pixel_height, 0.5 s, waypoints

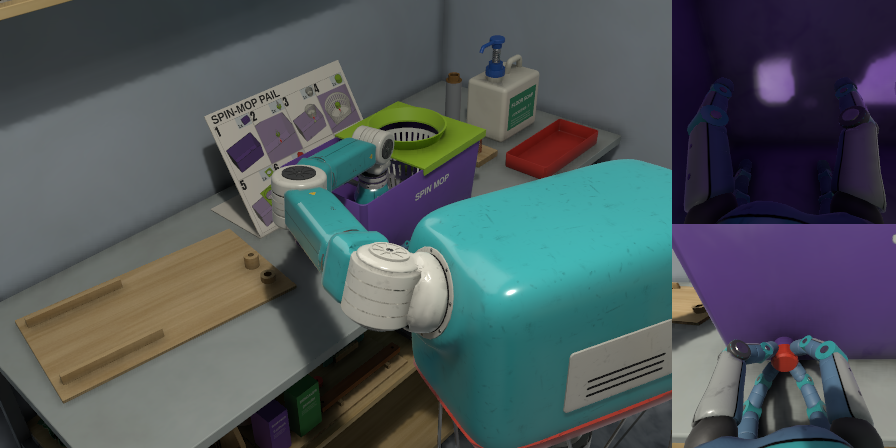R 85 926 1248, -70 18 69, 59 69 42, 21, tips 0 -17 122, 18 0 122, 0 17 122, -16 0 122. L 33 905 1316, -1 100 1, -3 -1 100, 126, tips 0 73 123, 73 0 123, 0 -69 125, -70 0 124. Base. Camera 961, -3 55 83, 100 5 0

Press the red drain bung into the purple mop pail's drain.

R401258035500500500485t500509496i486500494m500486494r514500494 L367210106499502499500t500500500i500500500m500479489r491500496 B500500500
